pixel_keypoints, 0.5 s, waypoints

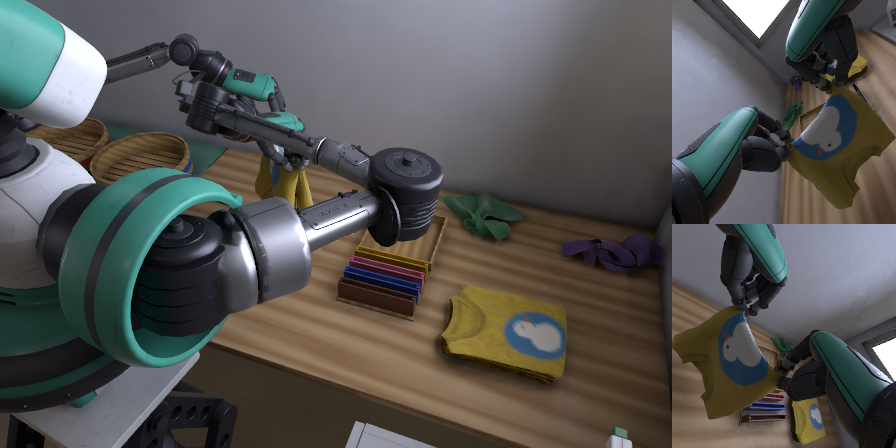R -85 -116 969, 27 68 68, 63 -66 41, 1, tips 12 37 124, 22 51 126, 8 55 129, -13 47 122, -28 49 110. L -129 -195 1062, 28 68 68, -95 13 27, 0, tips 15 -50 121, 24 -59 127, 4 -41 122, -13 -47 121, -27 -49 109. Base. Camera 1680, -3 -76 -65

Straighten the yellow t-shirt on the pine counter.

R417317522438398524443390522t507535483i497478490m497483491r500500500l500500500 L396274518415351517424347519t505477486i495524489m501501498r500500500l500500500 B493504452
